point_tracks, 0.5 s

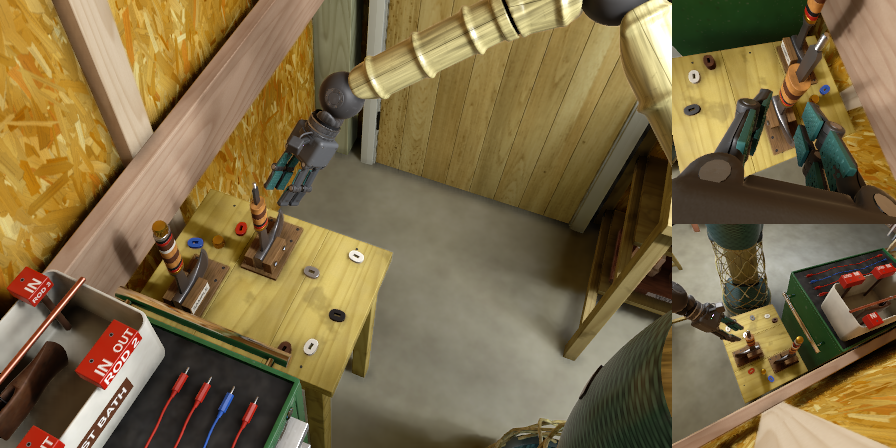R -105 -69 1253, -50 73 46, -57 -68 46, 39. Camera 1215, 0 -57 -82
0: (312.1, 141.8, 1.197)
1: (291.0, 198.4, 1.239)
2: (275.6, 179.3, 1.266)

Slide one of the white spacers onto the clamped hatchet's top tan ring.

0: (339.2, 189.2, 1.173)
1: (307.5, 239.3, 1.224)
2: (300.6, 210.7, 1.263)
